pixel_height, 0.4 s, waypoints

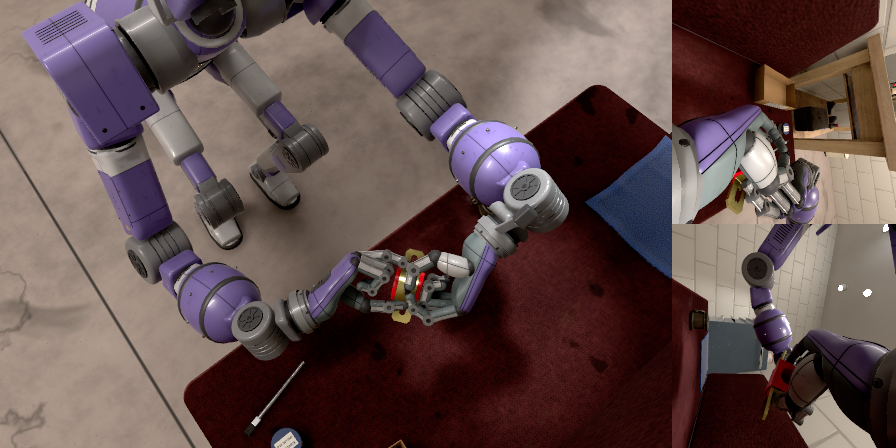R 52 819 313, 97 14 -18, 22 -58 78, 24, tips 15 21 124, 16 76 125, 6 45 63, -10 43 56. L 46 771 286, -100 6 -7, -9 -61 78, 0, tips 18 -36 106, 20 -53 108, 7 -45 62, -10 -44 55. Camera 986, -5 89 46, 100 6 0

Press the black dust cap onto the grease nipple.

R403286168500500500486t501520495i502483497m500500500r500500500 L403293207500500500501t501492497i501510493r500501501
